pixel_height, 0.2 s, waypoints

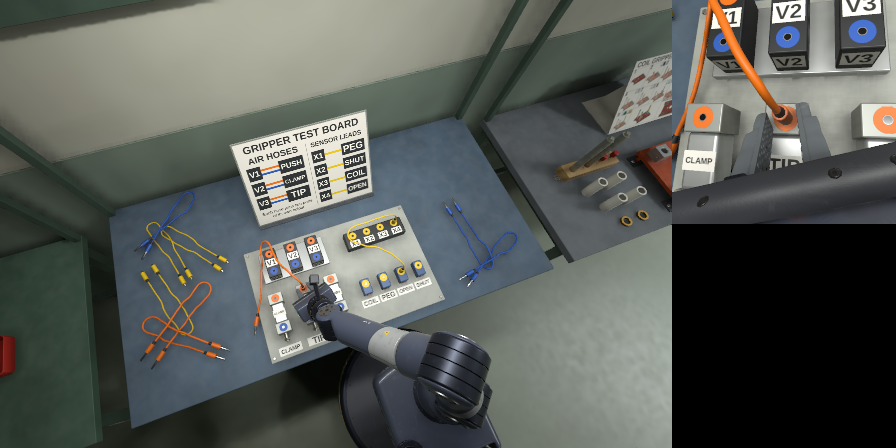R -62 1014 208, -37 77 52, 82 0 58, 25. Base. Camera 1086, 3 92 39, 100 -3 0

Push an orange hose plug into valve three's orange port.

R305290084500500500500 B500500500
